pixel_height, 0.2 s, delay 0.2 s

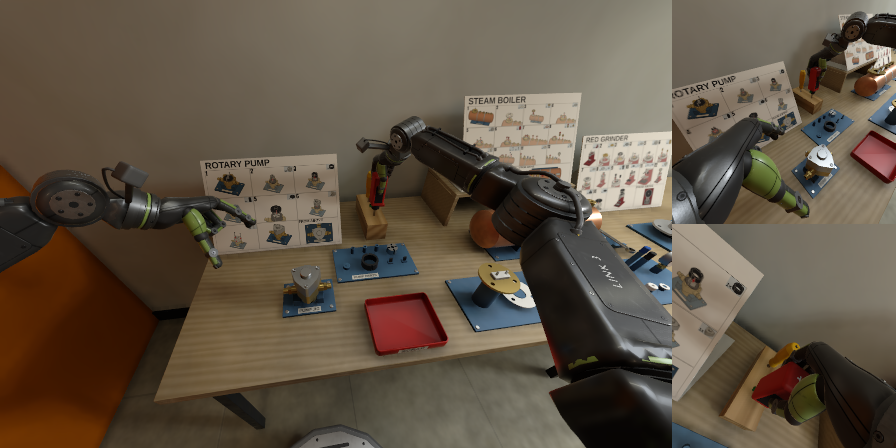R 136 373 627, -1 100 0, -14 0 99, 36, tips 16 21 124, 21 72 126, 3 72 126, -13 66 122, -27 85 110. L -205 318 324, 56 82 -12, -22 0 -98, 96, tips 15 12 123, 23 -106 124, 6 -106 125, -10 -40 66, -21 -39 60. Base. Head -8 40. Camera 561, 0 65 76, 100 0 0

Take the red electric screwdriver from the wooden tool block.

R379169243500500500485t504537485i500477493m501486496r500498500l500504499 L237238244501494497500t500500500i499500500m500500500r500500500l500500500 B500500500
